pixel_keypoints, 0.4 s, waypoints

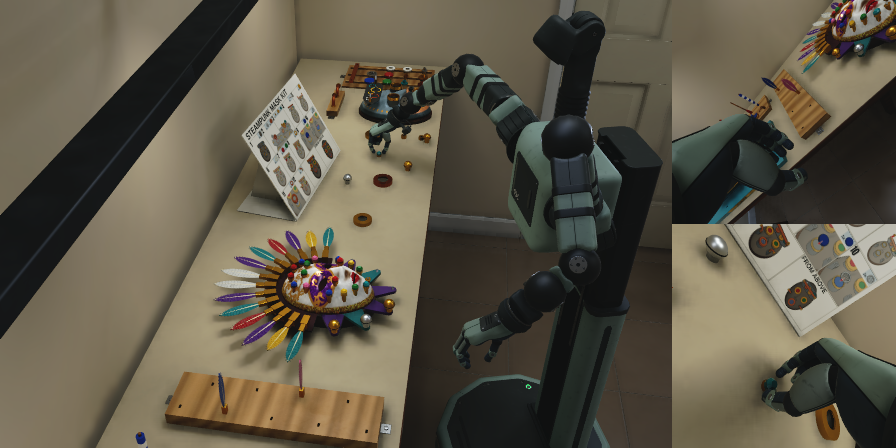R 142 -244 2411, 2 80 60, -98 -9 15, 11, tips 13 23 105, 13 56 105, 5 37 62, -8 34 55. L 265 248 1363, 2 81 59, 100 3 -7, 27, tips 13 -20 104, 18 -58 105, 3 -59 105, -10 -59 102. Base. Camera 1249, -1 -81 -59

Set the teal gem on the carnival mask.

R542344502544392502538392501t500506500i501493500m500500500r500500500 L646625500651696500629695500t500500500i500500500m500500500r500500501 B500500500
